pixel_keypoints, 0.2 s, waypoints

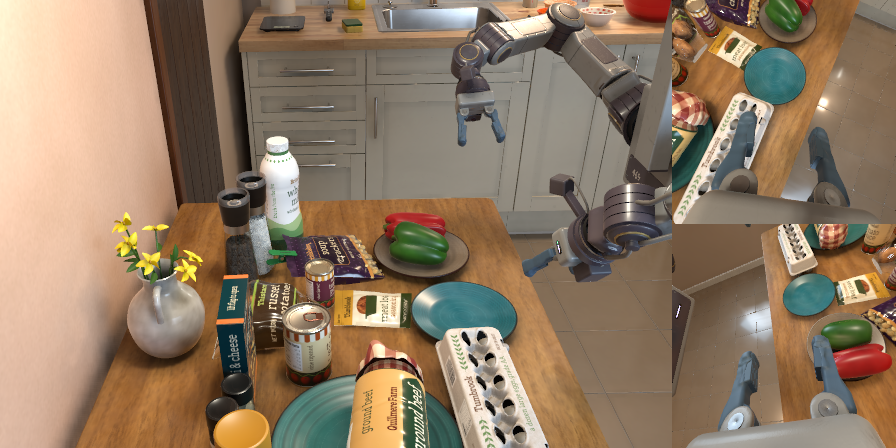R 286 -172 1245, 8 93 -37, -99 10 3, 59. L 309 59 897, -21 39 90, 97 -3 24, 58. Base. Camera 725, -2 -86 -50

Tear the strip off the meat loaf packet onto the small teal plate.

R631292481653369476620377492 L684506604659551590623568576 B500500500
